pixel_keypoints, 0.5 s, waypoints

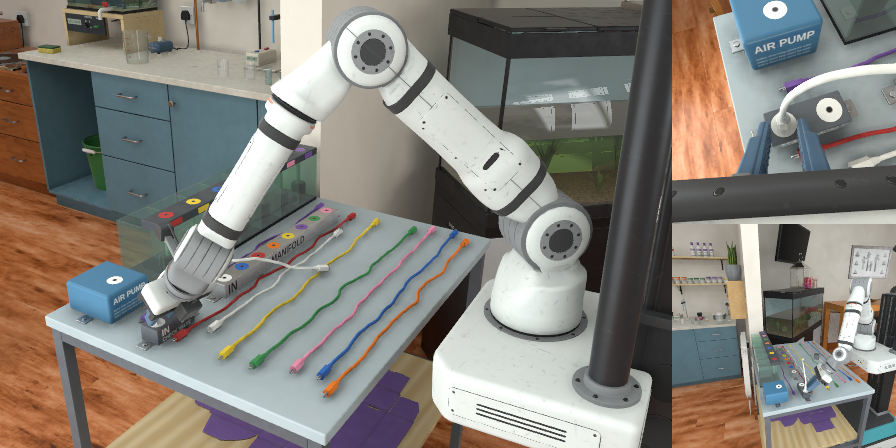R -298 153 1129, -48 49 73, 69 -30 66, 26. Camera 671, 2 -91 -42

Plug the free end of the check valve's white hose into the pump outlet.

R368529470342606466359584469
